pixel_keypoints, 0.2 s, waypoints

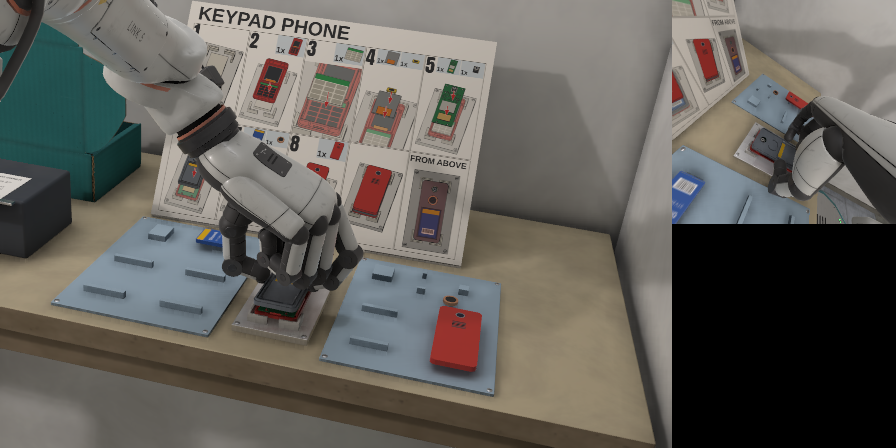R -54 72 924, -4 87 49, 98 14 -17, 24, tips 24 34 155, 24 96 157, 9 63 94, -14 60 84, -31 58 76. Base. Camera 486, 10 -90 -42

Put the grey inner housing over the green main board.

R453460499439596501464602504t500504499i501496499m500500500r500500500l501500500 B500500500
